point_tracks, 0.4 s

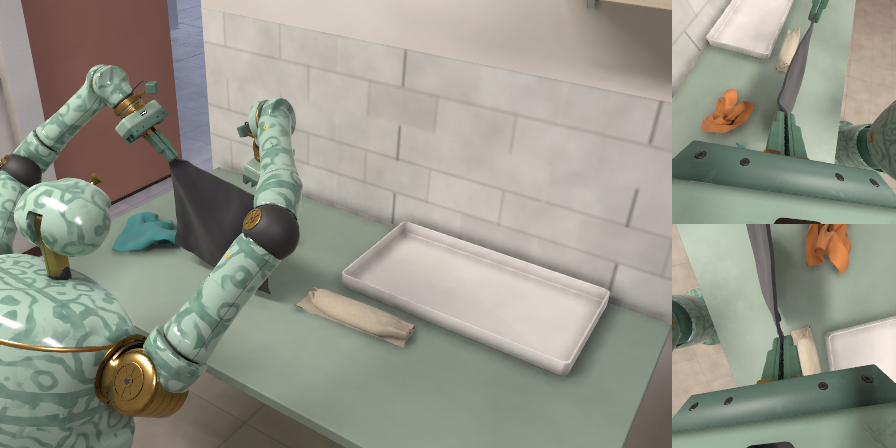R -146 -48 1450, -12 72 68, 56 -52 65, 3. L -375 -157 1561, 64 75 16, -46 54 -71, 3. Base. Camera 972, 2 -87 -50
0: (269.1, 155.5, 1.368)
1: (262.7, 202.9, 1.442)
2: (269.4, 197.6, 1.457)
10: (133.8, 112.8, 1.542)
11: (166.8, 156.2, 1.553)
12: (173.1, 151.6, 1.569)
base: (0.000, 0.000, 0.000)

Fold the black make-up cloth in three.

0: (266.2, 147.8, 1.369)
1: (265.6, 197.6, 1.440)
2: (272.4, 192.0, 1.455)
10: (138.3, 116.1, 1.566)
11: (169.5, 159.4, 1.572)
12: (176.6, 154.4, 1.586)
